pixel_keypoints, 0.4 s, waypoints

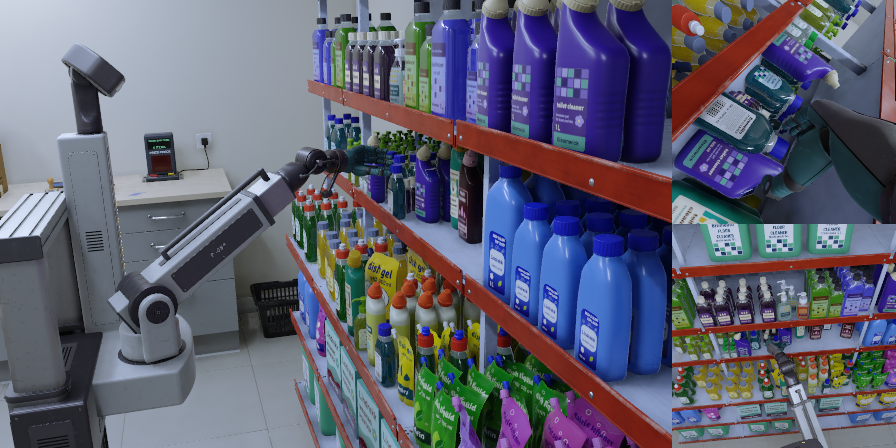R 142 -150 1863, 98 16 -6, 10 -27 96, 75, tips 15 2 122, 21 93 122, 4 93 123, -13 93 120, -28 93 103. Base. Camera 832, -4 -96 -27

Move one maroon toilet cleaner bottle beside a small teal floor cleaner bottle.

R505414477551426487545415492t500496500i500504500m500503500r500503500l500503499 B500500500
